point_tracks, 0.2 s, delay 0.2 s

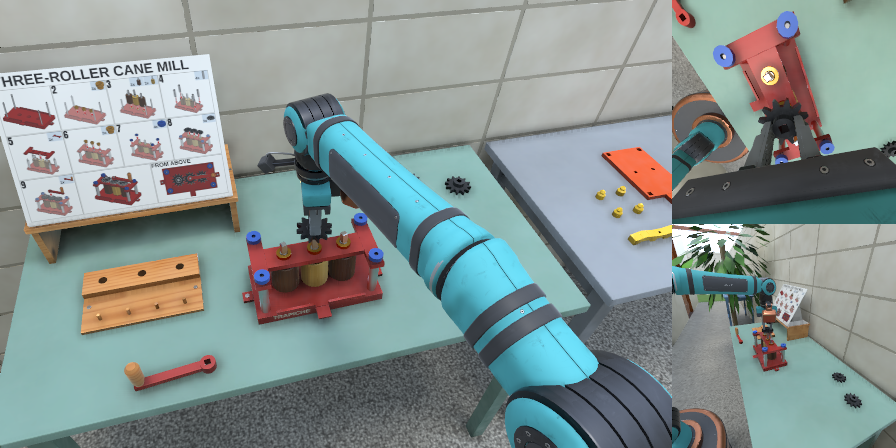R -42 -4 931, -4 69 72, -11 -72 69, 29. Camera 869, 4 -69 -72
0: (313.7, 173.1, 0.845)
1: (314.5, 230.2, 0.915)
2: (312.4, 212.0, 0.948)

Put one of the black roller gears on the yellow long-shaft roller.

0: (313.9, 176.6, 0.851)
1: (314.0, 227.6, 0.931)
2: (313.1, 220.2, 0.944)
